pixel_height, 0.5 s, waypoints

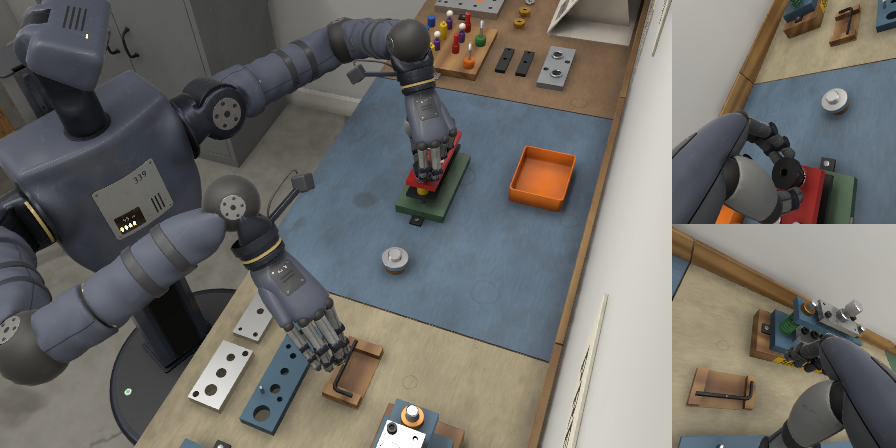R -107 762 488, 0 100 0, 68 0 -73, 96, tips 15 -12 123, 21 106 124, 4 106 125, -13 107 122, -28 104 102. L 77 801 840, 0 100 0, -27 0 96, 30, tips 14 -24 124, 24 -68 125, 6 -70 125, -10 -40 60, -21 -40 54. Camera 915, -7 74 66, 100 10 0

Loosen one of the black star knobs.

R313326152 L422165113500385501485t503482496i499507499m500508498r500498497l500499498
